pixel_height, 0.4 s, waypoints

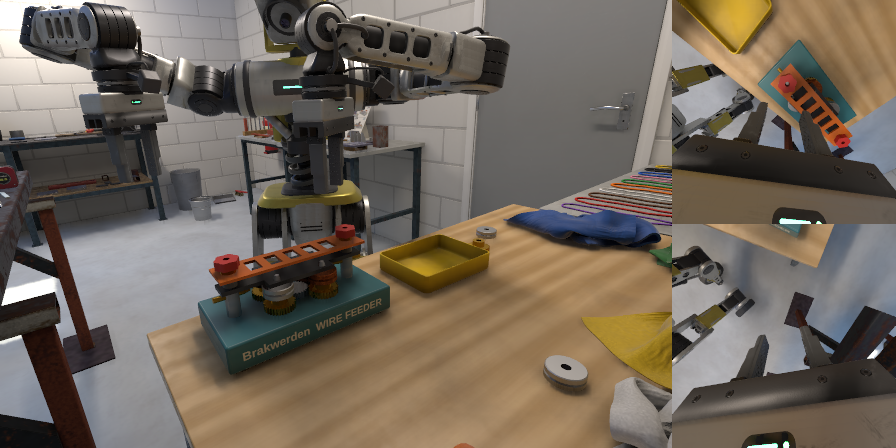R -323 102 606, 0 100 1, -39 1 -92, 46. L -16 125 569, 0 100 0, -41 0 -91, 46. Base. Camera 327, -1 32 95, 100 5 0

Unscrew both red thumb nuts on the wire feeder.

R157185207500594500500 L334193183500595500500 B500500500
